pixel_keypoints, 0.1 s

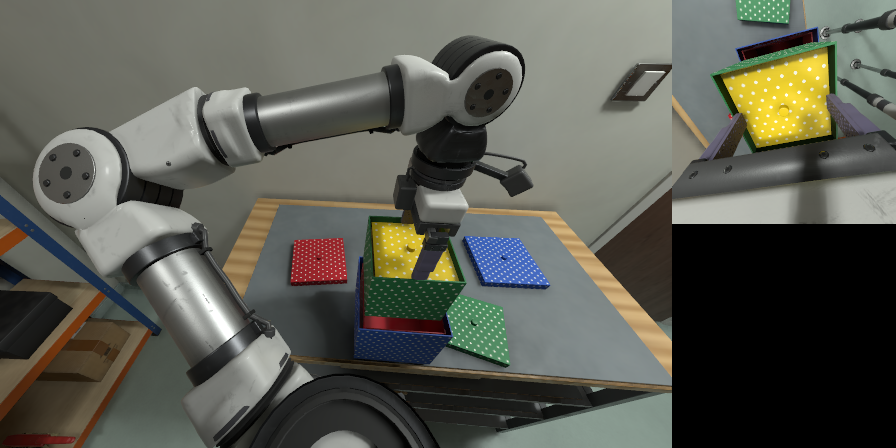R 123 29 379, -1 72 69, -7 69 -72, 107. Base. Camera 587, 0 -72 -69

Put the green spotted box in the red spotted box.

R602431499572486504588581494 B500500500
